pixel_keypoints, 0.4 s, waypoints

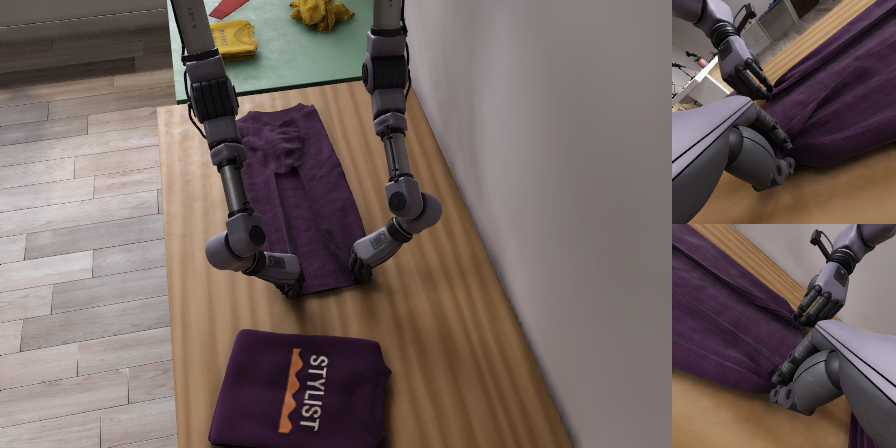R -112 144 1670, 11 64 76, 97 -23 6, 3, tips 15 33 125, 21 50 125, 5 51 125, -11 47 122, -28 49 110. L 70 108 1704, -9 69 72, 94 -17 28, 2, tips 16 -41 122, 21 -58 125, 5 -59 124, -11 -54 121, -30 -55 109. Base. Camera 1370, 0 -66 -75

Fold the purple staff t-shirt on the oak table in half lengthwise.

R441529493447579493453576492t503526490i499487494m500493497r500500500l500500500 L534501493530552492525554493t502486495i499510497m500505498r500500500l500500500 B500500500
